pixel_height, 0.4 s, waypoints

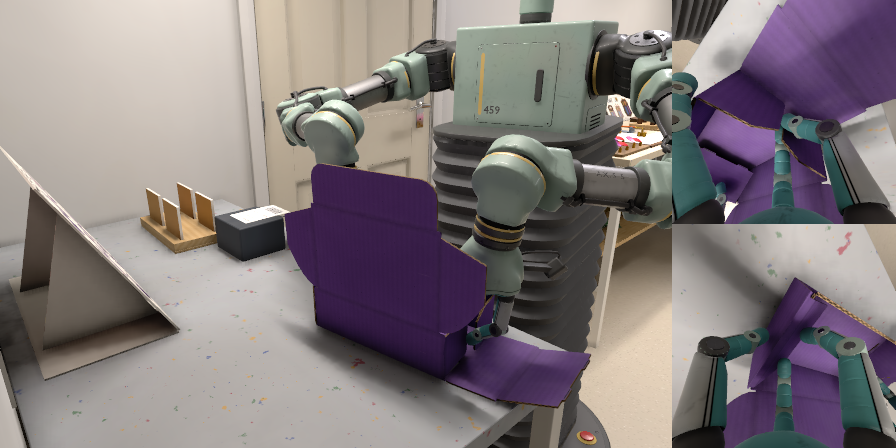R 16 352 750, 10 99 -13, 74 -16 -65, 41, tips 0 -28 146, 25 15 147, -24 15 147. L 175 379 601, -13 98 12, 51 17 -84, 61, tips 0 4 144, 86 -50 137, -9 -8 147. Base. Camera 416, -1 33 94, 100 3 0

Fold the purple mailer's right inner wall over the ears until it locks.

R352283047509500511499t500500500i502496500m501498499 L468334036500500500484t500495498i498501502m506507496 B500500500
